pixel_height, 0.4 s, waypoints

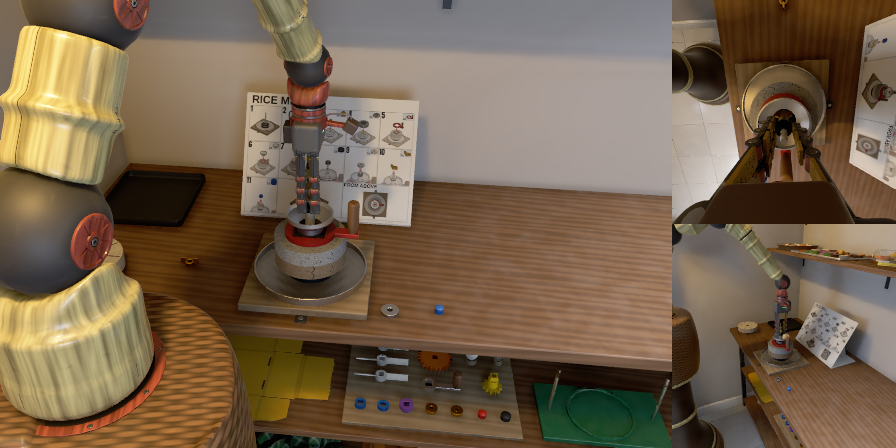R -46 646 1094, 0 100 0, 11 0 99, 26. Base. Camera 840, 1 54 84, 100 -1 0

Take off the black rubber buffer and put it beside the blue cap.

R309194205500500500474 B500500500
